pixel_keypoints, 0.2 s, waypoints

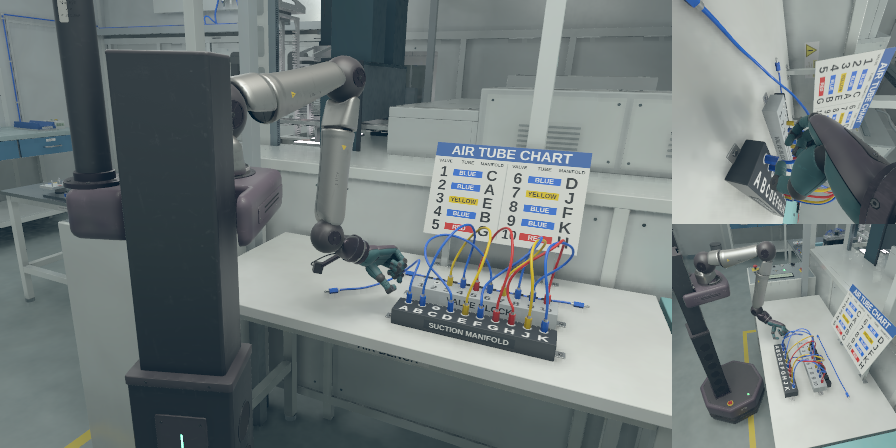R 157 154 1156, 66 75 -5, 43 -33 84, 14, tips 18 27 107, 17 68 108, 7 43 75, -10 41 67, -22 39 60. Base. Camera 554, 2 -96 -29

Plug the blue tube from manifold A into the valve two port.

R520513500546576506551567506t500499500i500500500m500500500r500500499l501500499 B500500500
